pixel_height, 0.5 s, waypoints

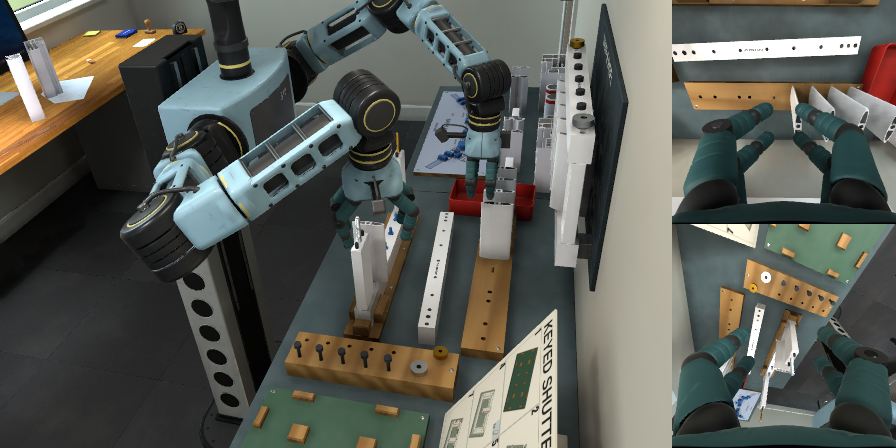R 6 516 748, -1 99 17, -100 1 -7, 69, tips 19 -43 131, 19 43 131, -19 43 131, -19 -43 131. L 226 634 1031, 0 100 0, 29 0 96, 22, tips 19 19 131, 19 -19 131, -19 -19 131, -19 19 131. Base. Camera 834, -6 56 83, 99 10 0

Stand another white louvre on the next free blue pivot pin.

R375227318500500500501t500499499i500500500m500500500r500500500 L496204146500500499499t500500500i500499500m500500500r500501500 B500500500
